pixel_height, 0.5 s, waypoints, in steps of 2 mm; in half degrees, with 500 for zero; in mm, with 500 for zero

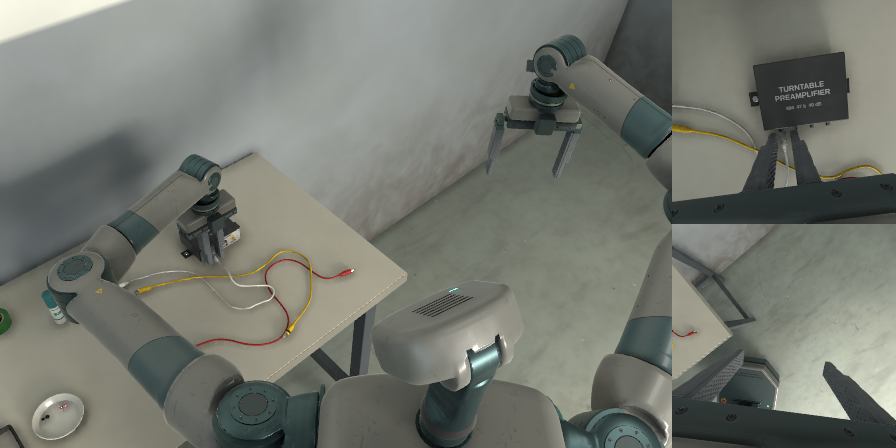R 414 828 952, 0 100 0, 100 0 -4, 128. L -261 1113 944, -1 100 0, 73 0 68, 22. Camera 1943, 2 73 69, 100 -3 0

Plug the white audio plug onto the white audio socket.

R523168558500500500500 L212240444500500500534
